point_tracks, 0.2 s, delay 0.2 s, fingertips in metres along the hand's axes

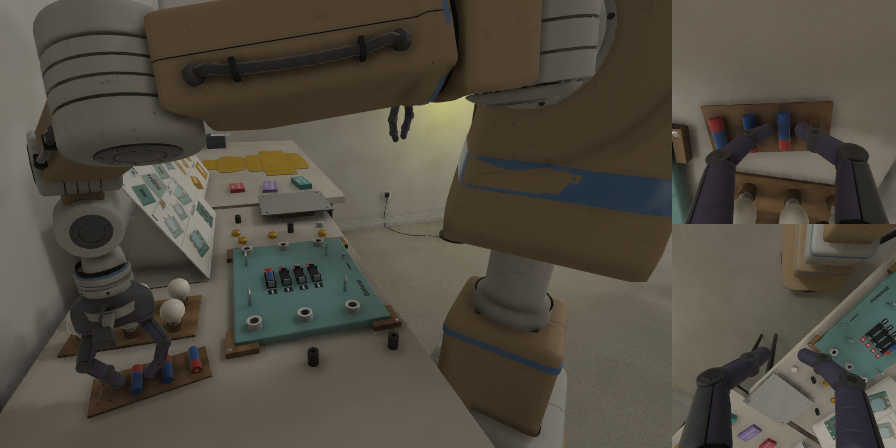R 161 -226 879, -1 92 39, -56 32 -77, 29, tips 0 -23 146, 0 23 147. L -290 215 500, 0 92 39, -89 17 -42, 23, tips 0 20 146, 0 -19 147. Base. Camera 425, 1 -92 -39
0: (403.0, 82.2, 0.832)
1: (402.9, 132.4, 0.898)
2: (394.7, 134.8, 0.860)
3 thumb: (0.000, -0.023, 0.146)
4 index: (0.000, 0.023, 0.147)
10: (112.2, 303.1, 0.453)
11: (115.5, 377.9, 0.491)
12: (149.6, 367.2, 0.510)
13 thumb: (0.000, 0.020, 0.146)
14 index: (0.000, -0.019, 0.147)
base: (0.000, 0.000, 0.000)

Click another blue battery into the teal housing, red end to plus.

0: (403.1, 82.2, 0.832)
1: (402.9, 132.4, 0.898)
2: (394.8, 134.7, 0.860)
3 thumb: (0.000, -0.024, 0.146)
4 index: (0.000, 0.023, 0.146)
10: (114.5, 307.9, 0.457)
11: (118.1, 381.3, 0.496)
12: (150.5, 371.1, 0.513)
13 thumb: (0.000, 0.018, 0.146)
14 index: (0.000, -0.017, 0.147)
